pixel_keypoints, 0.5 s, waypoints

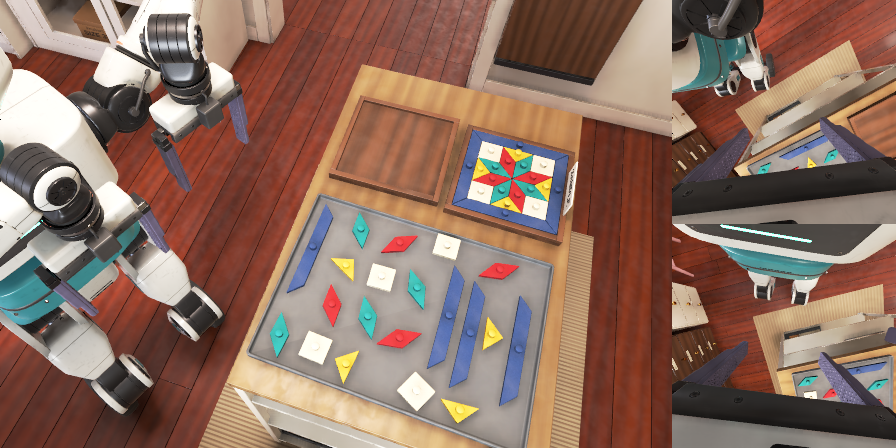R -326 79 773, 0 50 86, 64 -66 39, 128. L -217 -116 884, 0 51 86, 65 -66 39, 128. Base. Camera 936, 1 -50 -86

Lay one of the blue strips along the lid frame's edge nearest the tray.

R260519501252625501328526501 L363331499408365500346440500 B624505548
